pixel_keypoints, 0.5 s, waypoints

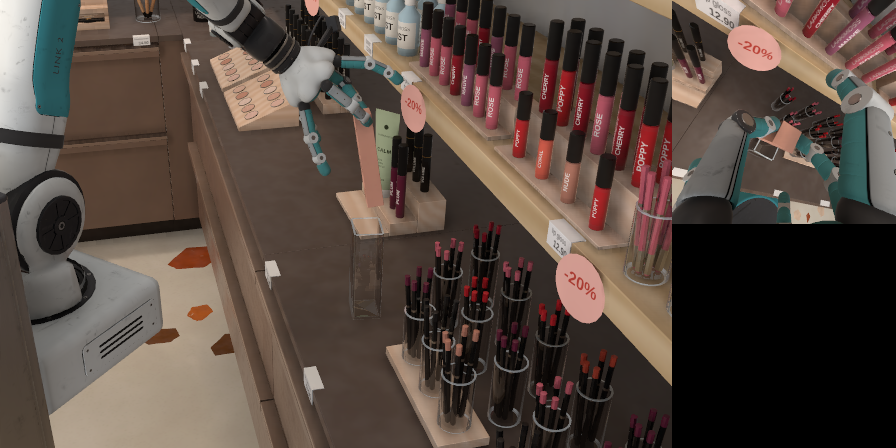R 38 -174 1401, 74 54 39, -10 67 -74, 84, tips 0 -21 146, 80 -26 147, 11 17 147, -64 88 136, -106 -35 135. Camera 874, 1 -88 -48

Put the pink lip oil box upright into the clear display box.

R469284476529328472525377479t500502499i500500500m499496498r500500500l500500500
